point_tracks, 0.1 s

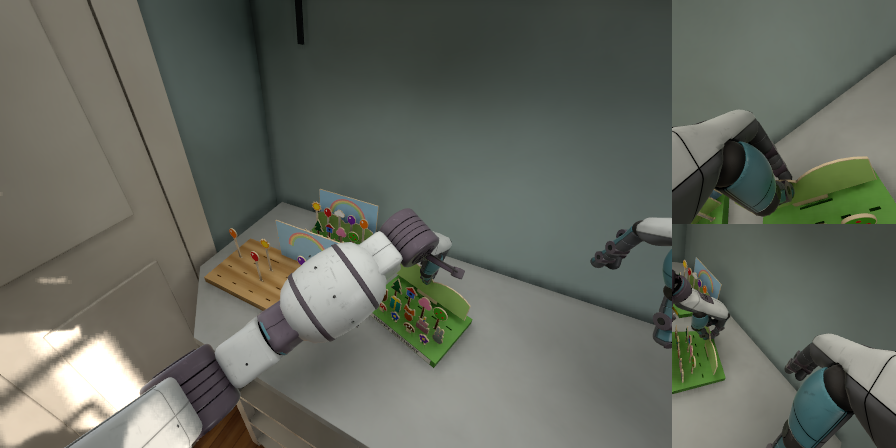R 444 102 462, 0 79 61, 13 -60 79, 119, tips 21 -14 152, 30 130 154, 6 130 155. L 232 128 770, 7 74 67, -58 58 -57, 0, tips 21 -48 152, 25 -65 154, 9 -56 79. Base. Head 7 37. Camera 685, 0 -79 -61
0: (686.9, 228.6, 0.390)
1: (664.7, 332.2, 0.408)
2: (605.4, 259.2, 0.517)
3: (0.021, -0.014, 0.152)
4: (0.030, 0.130, 0.154)
5: (0.006, 0.130, 0.155)
10: (435.2, 241.0, 0.689)
11: (426.4, 277.2, 0.764)
12: (429.7, 271.8, 0.776)
13: (0.021, -0.048, 0.152)
14: (0.025, -0.065, 0.154)
15: (0.009, -0.056, 0.079)
base: (0.000, 0.000, 0.000)
head: (0.127, 0.652)

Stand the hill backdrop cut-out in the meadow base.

0: (687.0, 228.5, 0.390)
1: (664.8, 332.1, 0.408)
2: (605.4, 259.1, 0.517)
10: (433.7, 245.5, 0.700)
11: (425.3, 281.1, 0.774)
12: (428.4, 275.6, 0.786)
13: (0.025, -0.063, 0.147)
14: (0.028, -0.051, 0.149)
